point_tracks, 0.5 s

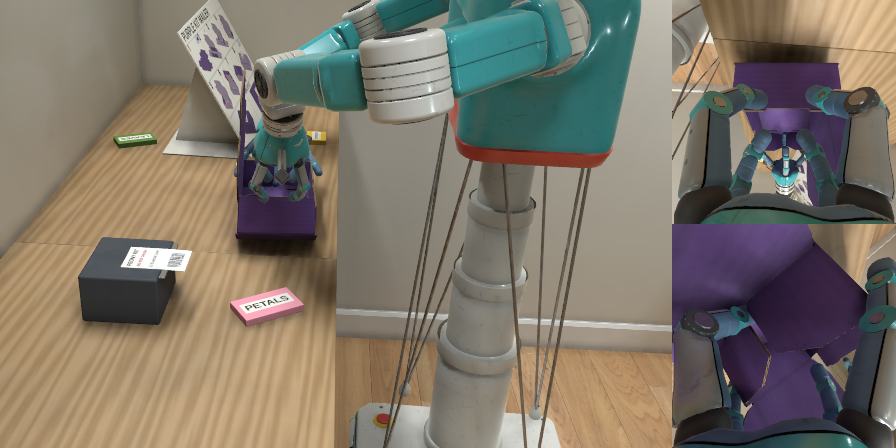R -118 -100 1508, 1 92 -40, 6 -40 -91, 74, tips 0 -39 122, 84 0 118, 0 48 123, -72 0 123. L -90 -62 1234, -8 66 74, -67 52 -53, 47, tips 0 34 122, 28 0 122, 0 -26 121, -26 0 121. Base. Camera 1433, 6 -89 -45
0: (275.4, 118.6, 1.556)
1: (274.7, 182.4, 1.550)
2: (274.2, 160.3, 1.465)
3: (0.000, -0.039, 0.122)
4: (0.084, 0.000, 0.118)
5: (0.000, 0.048, 0.123)
6: (-0.072, 0.000, 0.123)
10: (281.2, 127.7, 1.145)
11: (263.9, 194.7, 1.216)
12: (293.5, 174.3, 1.252)
13: (0.000, 0.034, 0.122)
14: (0.028, 0.000, 0.122)
15: (0.000, -0.026, 0.121)
16: (-0.026, 0.000, 0.121)
base: (0.000, 0.000, 0.000)

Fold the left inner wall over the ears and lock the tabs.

0: (276.0, 121.1, 1.558)
1: (275.2, 186.2, 1.559)
2: (274.9, 161.3, 1.462)
3: (0.000, -0.052, 0.123)
4: (0.081, 0.000, 0.119)
6: (-0.062, 0.000, 0.126)
10: (280.5, 147.9, 1.089)
11: (259.9, 220.7, 1.154)
12: (296.8, 194.9, 1.198)
13: (0.000, 0.036, 0.123)
14: (0.036, 0.000, 0.123)
15: (0.000, -0.037, 0.123)
16: (-0.036, 0.000, 0.123)
